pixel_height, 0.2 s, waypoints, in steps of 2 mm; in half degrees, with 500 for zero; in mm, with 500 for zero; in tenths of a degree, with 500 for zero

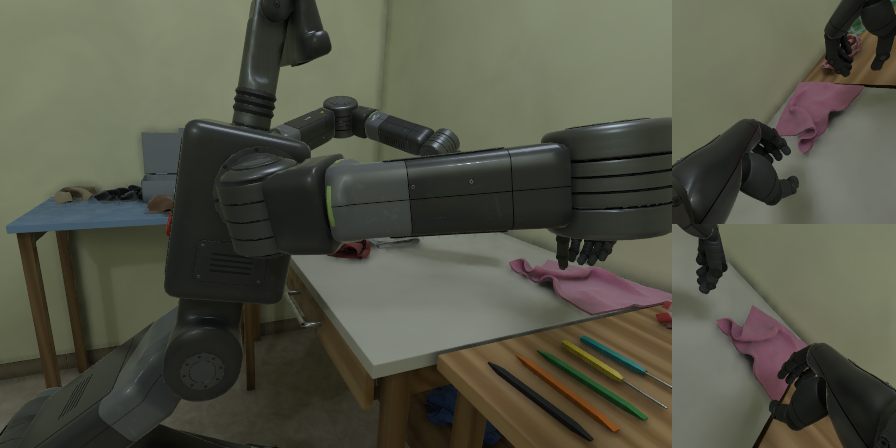R 451 237 675, 6 100 4, 81 -7 58, 31, tips 15 24 124, 21 70 125, 4 70 125, -13 70 121, -28 73 109. L 374 232 878, 14 99 -2, -99 14 7, 31, tips 15 -24 124, 21 -70 126, 4 -70 125, -13 -71 122, -28 -72 110. Base. Camera 1139, 1 26 96, 100 -4 0

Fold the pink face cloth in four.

R573260449500501501501t500500500i500500500m500500500r500500500l500500500 L499226453500499496490t501491499i499505499m500502500r500505500l500505500 B500500500
